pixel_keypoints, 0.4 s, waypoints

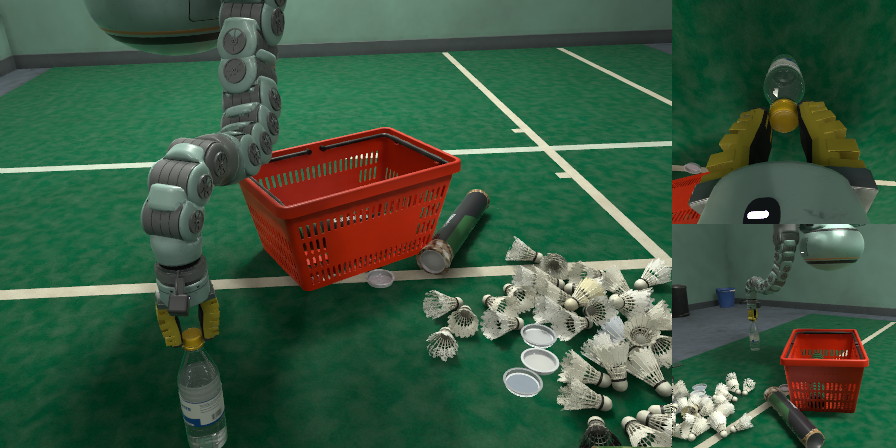R -212 157 844, 2 89 45, -94 17 -30, 25. Camera 783, -3 -89 -46

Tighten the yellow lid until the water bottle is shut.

R331449434355565435334570441
